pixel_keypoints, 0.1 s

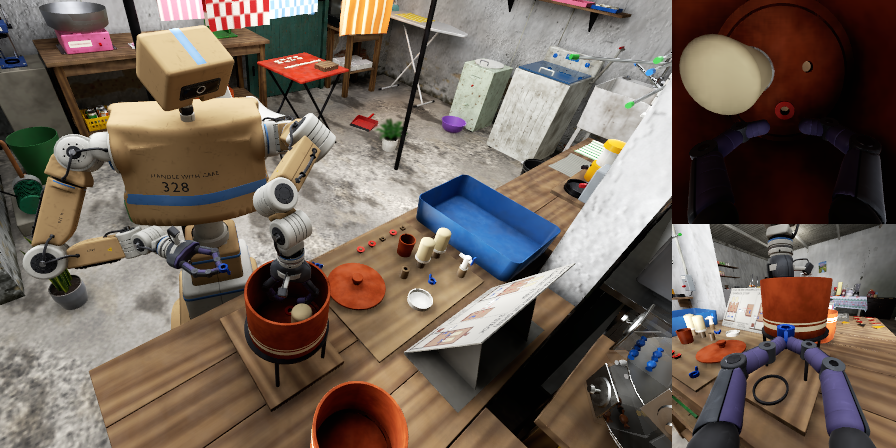R -306 112 927, 91 29 -30, -41 61 -68, 0, tips 0 -5 144, 0 9 146. L -112 193 883, -8 78 63, -99 -12 1, 30, tips 0 24 130, 0 -23 131. Base. Camera 907, 9 -75 -65

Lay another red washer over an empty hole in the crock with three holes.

R346542500384559500379567500t500525483i500464476 L455535468442592461466597461t500501500i500500500 B500500500
